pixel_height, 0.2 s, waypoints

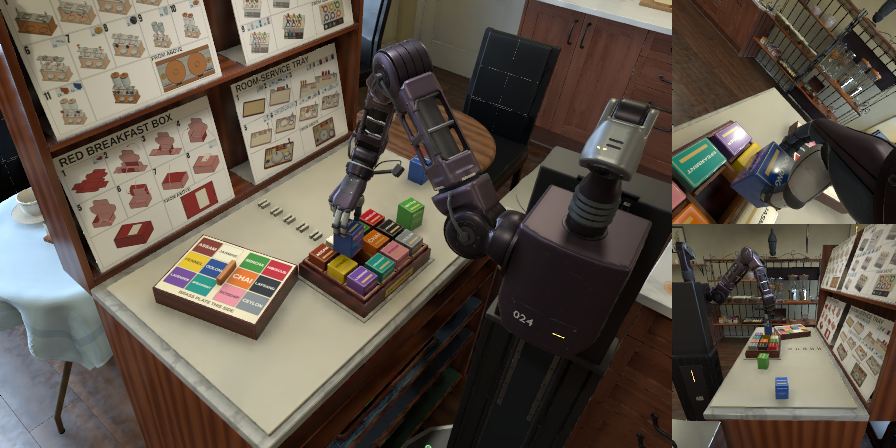R 54 820 981, -1 100 -1, -55 -2 -83, 47, tips 13 9 104, 20 68 106, 6 68 106, -9 35 47, -18 35 43. Base. Camera 994, 2 64 77, 100 -3 0

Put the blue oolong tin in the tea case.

R359224170501513499485t501522496i499489499m500488497r500500500l500500500 B500500500
